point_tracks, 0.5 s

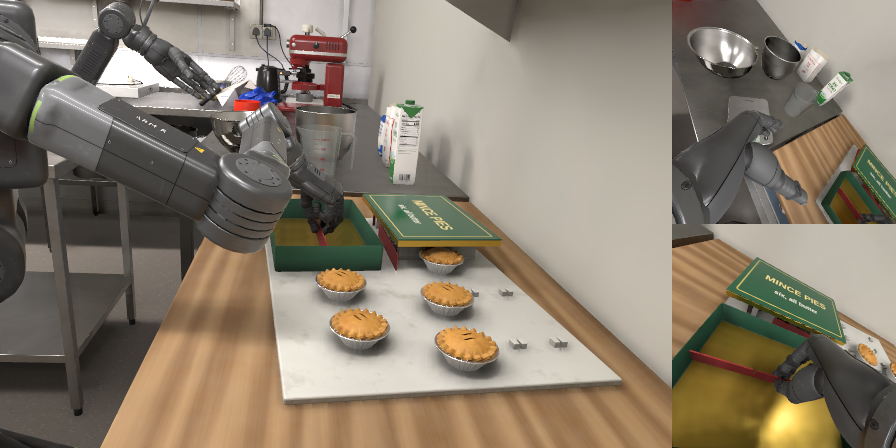R -30 5 1001, -6 88 48, 100 7 0, 0, tips 14 37 125, 24 48 125, 6 52 126, -10 41 62, -21 40 56. L -319 -339 1226, 71 68 -18, -25 1 -97, 96, tips 15 12 123, 21 -106 124, 4 -106 125, -13 -107 122, -28 -104 102. Base. Camera 375, 7 -94 -33
0: (322.7, 168.3, 0.944)
1: (314.6, 225.1, 1.001)
2: (324.8, 225.8, 1.001)
3: (0.014, 0.037, 0.125)
4: (0.024, 0.048, 0.125)
5: (0.006, 0.052, 0.126)
6: (-0.010, 0.041, 0.062)
7: (-0.021, 0.040, 0.056)
10: (168.0, 49.5, 1.247)
11: (188.4, 74.0, 1.170)
12: (212.8, 86.6, 1.282)
13: (0.015, 0.012, 0.123)
14: (0.021, -0.106, 0.124)
15: (0.004, -0.106, 0.125)
16: (-0.013, -0.107, 0.122)
17: (-0.028, -0.104, 0.102)
base: (0.000, 0.000, 0.000)

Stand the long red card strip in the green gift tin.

0: (322.6, 169.9, 0.945)
1: (314.6, 226.7, 1.002)
2: (324.8, 227.3, 1.002)
3: (0.014, 0.035, 0.125)
4: (0.024, 0.049, 0.125)
5: (0.006, 0.053, 0.126)
7: (-0.021, 0.040, 0.055)
10: (168.1, 49.5, 1.247)
11: (188.5, 74.1, 1.170)
12: (212.8, 86.7, 1.282)
